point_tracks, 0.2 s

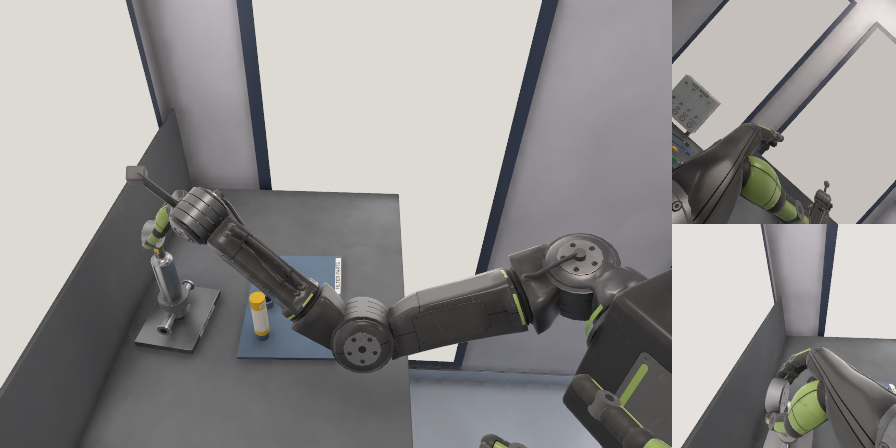R -317 13 918, -66 51 55, 15 -63 76, 46, tips 16 14 125, 24 75 126, 6 75 126, -10 40 66, -21 39 60. L 149 139 369, -59 -51 63, 79 -20 58, 96, tips 15 12 123, 21 -106 124, 4 -106 125, -13 -107 122, -28 -104 102. Base. Camera 851, 0 -76 -65
0: (190.4, 193.9, 0.852)
1: (147.8, 242.8, 0.893)
2: (163.5, 218.9, 0.944)
3: (0.016, 0.014, 0.125)
4: (0.024, 0.075, 0.126)
5: (0.006, 0.075, 0.126)
6: (-0.010, 0.040, 0.066)
7: (-0.021, 0.039, 0.060)
10: (723.6, 577.7, 0.293)
11: (586.3, 388.0, 0.402)
12: (494.5, 456.4, 0.335)
13: (0.015, 0.012, 0.123)
14: (0.021, -0.106, 0.124)
15: (0.004, -0.106, 0.125)
16: (-0.013, -0.107, 0.122)
17: (-0.028, -0.104, 0.102)
base: (0.000, 0.000, 0.000)

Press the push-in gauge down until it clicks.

0: (190.1, 194.3, 0.853)
1: (149.5, 240.4, 0.899)
2: (161.7, 221.8, 0.939)
3: (0.015, 0.018, 0.125)
4: (0.024, 0.073, 0.126)
5: (0.006, 0.072, 0.125)
6: (-0.010, 0.040, 0.065)
7: (-0.022, 0.039, 0.060)
10: (722.4, 577.2, 0.293)
11: (585.5, 387.8, 0.403)
12: (493.7, 456.0, 0.335)
